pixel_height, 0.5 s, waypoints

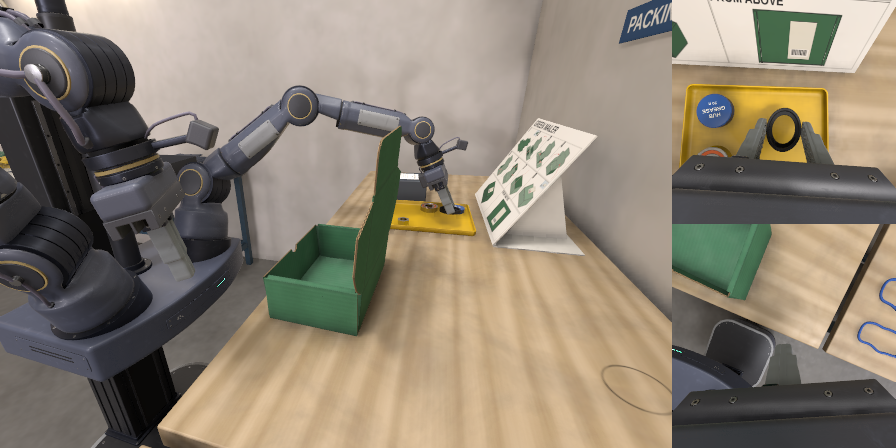R -193 197 342, 21 98 4, 20 0 -98, 0. L 309 303 839, 42 89 -15, -32 0 -95, 44. Base. Camera 359, -1 38 92, 100 2 0

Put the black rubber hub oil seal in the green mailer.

R181267162 L422180137501500503499 B500500500
